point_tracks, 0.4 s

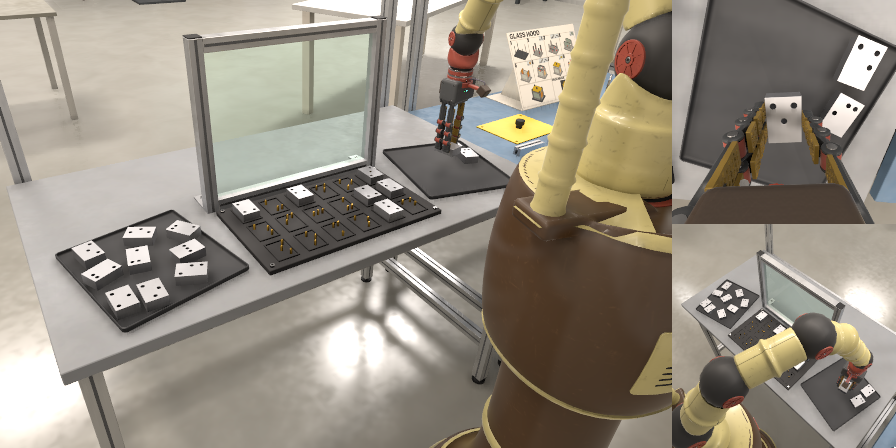R 316 -232 1447, -4 84 54, 72 -35 60, 41. Base. Camera 648, 4 -84 -54
0: (454.9, 98.4, 1.382)
1: (441.5, 142.9, 1.429)
2: (454.4, 137.3, 1.466)
base: (0.000, 0.000, 0.000)

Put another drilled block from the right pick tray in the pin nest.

0: (427.8, 100.6, 1.334)
1: (415.9, 146.1, 1.383)
2: (428.4, 141.4, 1.413)
